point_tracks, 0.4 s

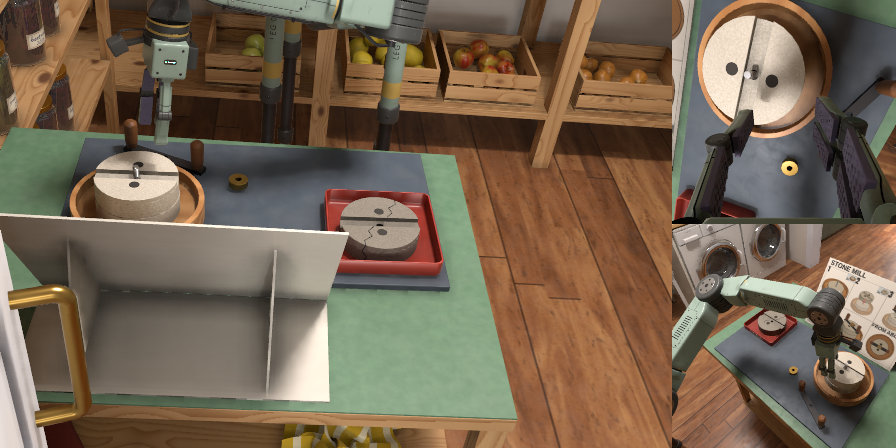R -281 -157 1293, -20 84 50, -34 -54 77, 59. Camera 886, 10 -76 -64
0: (164.1, 50.8, 1.234)
1: (160.9, 134.4, 1.263)
2: (152.2, 112.2, 1.324)

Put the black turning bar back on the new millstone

0: (189.8, 38.7, 1.276)
1: (185.2, 118.6, 1.303)
2: (167.0, 103.4, 1.345)
